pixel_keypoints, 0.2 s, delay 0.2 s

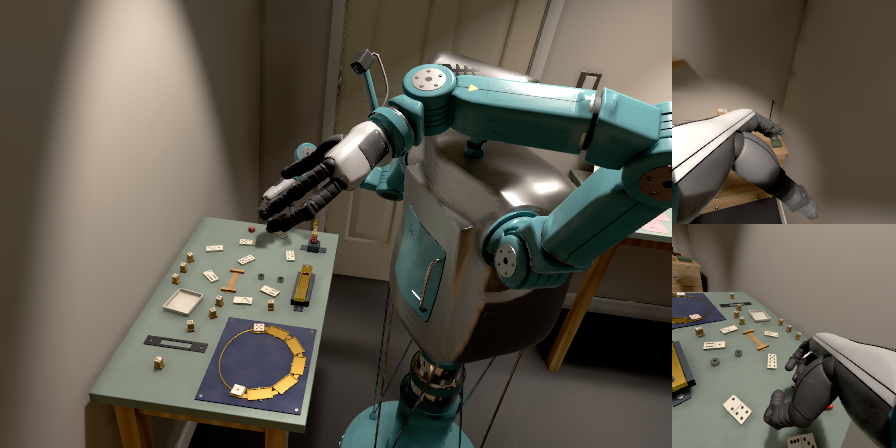R -171 -3 1442, 6 99 13, -93 10 -35, 21, tips 17 22 106, 17 72 107, 6 43 74. L -65 -38 584, -86 40 31, 8 -50 86, 96, tips 15 12 123, 21 -106 124, 4 -106 125. Base. Camera 863, 9 -85 -52

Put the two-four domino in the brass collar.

R440444499451503502435506499t499497500i499502500m500500500 L533384501 B500500500
